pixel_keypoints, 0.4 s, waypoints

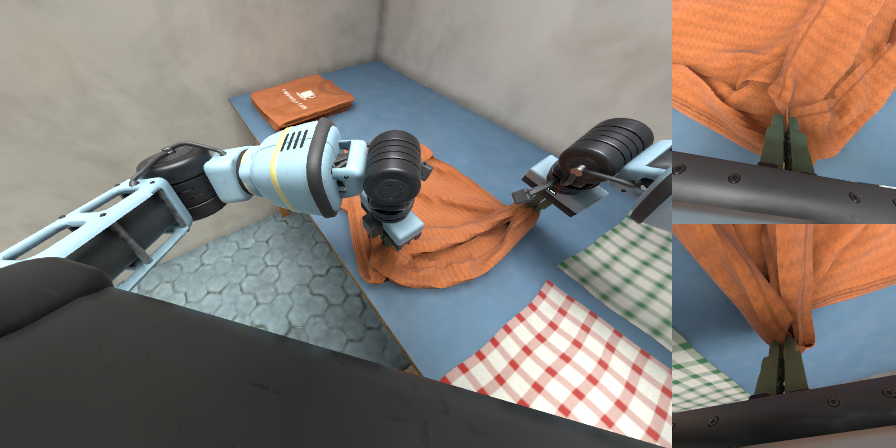R 468 -45 519, 34 30 89, -49 -75 44, 4. L 107 31 465, 17 49 86, 49 71 -50, 4. Base. Head 14 54. Camera 1254, 0 -58 -81

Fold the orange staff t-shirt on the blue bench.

R749398413717448435705432439 L556442377559510401550492411 B500500500 E500499
